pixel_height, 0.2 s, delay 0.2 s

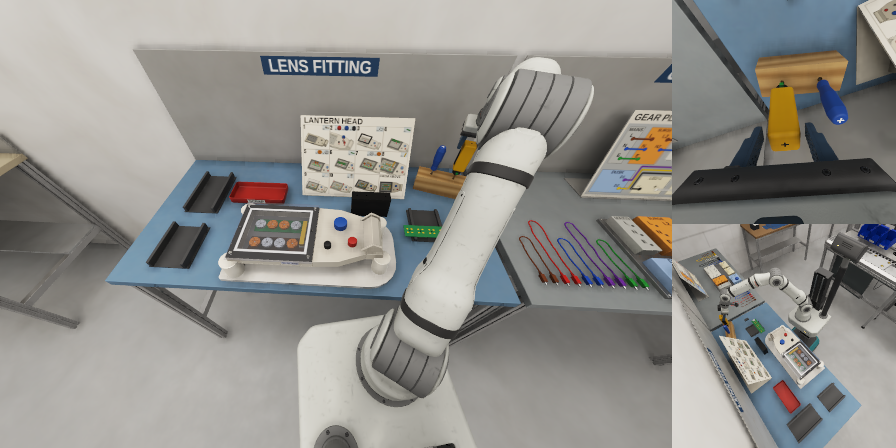R 467 436 699, 15 91 39, -93 0 36, 56. Base. Head -8 51. Camera 641, 0 78 63, 100 0 0

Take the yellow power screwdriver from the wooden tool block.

R464153163500500500500 B500500500
